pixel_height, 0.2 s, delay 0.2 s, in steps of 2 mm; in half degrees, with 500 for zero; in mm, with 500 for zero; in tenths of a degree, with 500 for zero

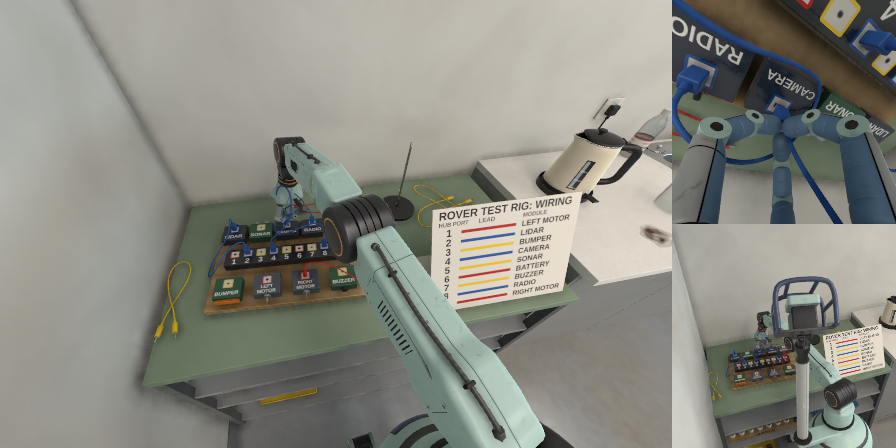R -169 614 608, -19 98 0, -97 -19 -14, 4, tips 0 -11 138, 9 2 133, -9 3 133. Base. Camera 1554, 0 73 68, 100 0 0

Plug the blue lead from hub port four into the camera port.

R285217467500500500496t500502499i492498495m508498495 B500500500
